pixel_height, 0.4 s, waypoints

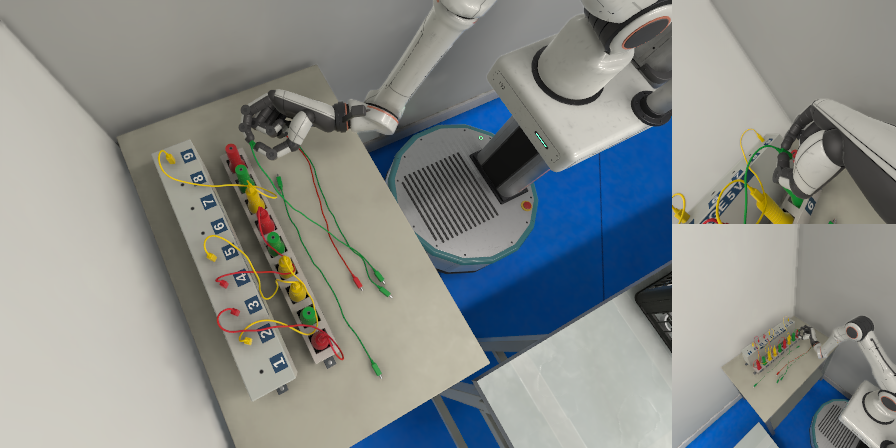R -130 733 408, -72 30 -63, -69 -17 71, 0, tips 24 53 154, 27 80 156, 9 64 89, -14 61 79, -31 59 72. Base. Camera 891, 7 95 31, 100 -7 0

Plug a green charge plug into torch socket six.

R235163149474509502500t503521488i503480488m500500500r500500499l501500500 B500500500
